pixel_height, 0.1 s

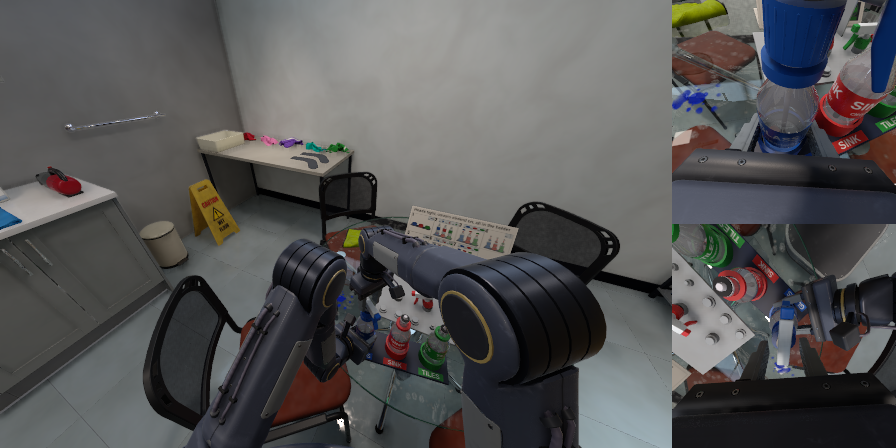R 93 547 392, 0 100 0, -84 0 -54, 40. L 93 697 390, 57 55 62, 74 0 -67, 57. Base. Camera 758, 0 57 82, 100 0 0

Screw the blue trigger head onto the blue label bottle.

R369297231500459500500 L364331061500500500494 B500500500
